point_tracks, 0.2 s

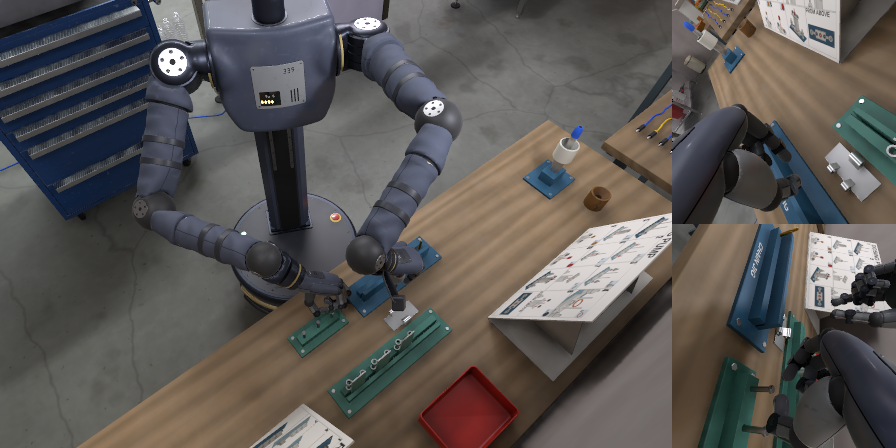R -6 202 1061, 25 87 42, 93 -34 15, 7, tips 18 31 106, 18 62 108, 6 44 74, -10 41 66, -22 39 60. L 146 130 1040, -5 50 86, -90 35 -25, 6, tips 15 -31 124, 16 -62 125, 6 -44 75, -10 -40 66, -21 -39 59. Camera 1051, 1 -57 -82
0: (318.4, 267.7, 1.011)
1: (326.9, 313.5, 1.059)
2: (337.8, 309.2, 1.063)
3: (0.018, 0.031, 0.106)
4: (0.018, 0.062, 0.108)
5: (0.006, 0.044, 0.074)
6: (-0.010, 0.041, 0.066)
7: (-0.022, 0.039, 0.060)
10: (409.9, 257.4, 0.936)
11: (394.9, 283.1, 1.036)
12: (405.1, 278.6, 1.043)
13: (0.015, -0.031, 0.124)
14: (0.016, -0.062, 0.125)
15: (0.006, -0.044, 0.075)
16: (-0.010, -0.040, 0.066)
17: (-0.021, -0.039, 0.059)

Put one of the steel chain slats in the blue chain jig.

0: (318.5, 267.7, 1.011)
1: (326.8, 313.5, 1.059)
2: (338.0, 309.1, 1.063)
5: (0.005, 0.044, 0.074)
10: (407.5, 267.2, 0.934)
11: (392.2, 292.6, 1.033)
12: (401.9, 286.2, 1.042)
13: (0.015, -0.031, 0.125)
14: (0.015, -0.063, 0.125)
